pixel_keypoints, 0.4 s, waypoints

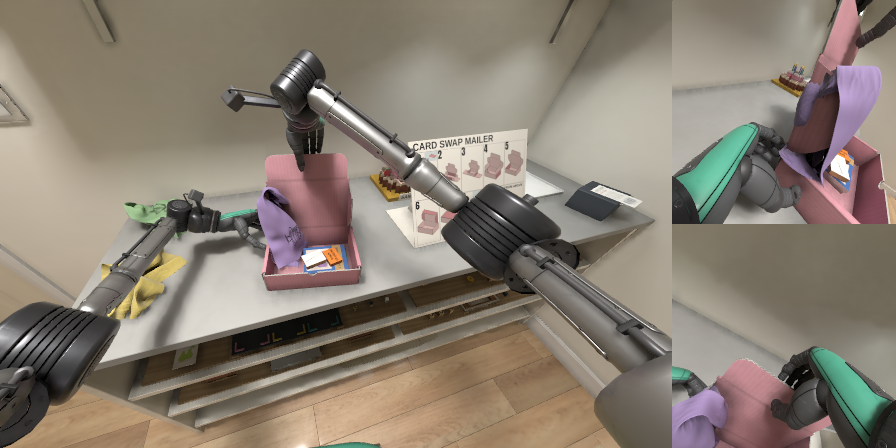R -81 -149 530, -2 65 76, -9 -76 65, 27, tips 15 27 124, 21 70 125, 4 69 125, -12 70 122, -27 72 109. L -180 39 621, 76 65 8, -43 59 -68, 52, tips 15 -14 124, 21 -80 125, 4 -81 125, -13 -81 122, -28 -83 109. Base. Head -6 33. Camera 493, 1 -75 -66

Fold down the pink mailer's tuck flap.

R459335511465422507465402514t500498501i500499500m500499500r500500500l500499500 L400477500425534495443507504t500500500i500500500m500500500r500500500l500500500 B500500500 E501500
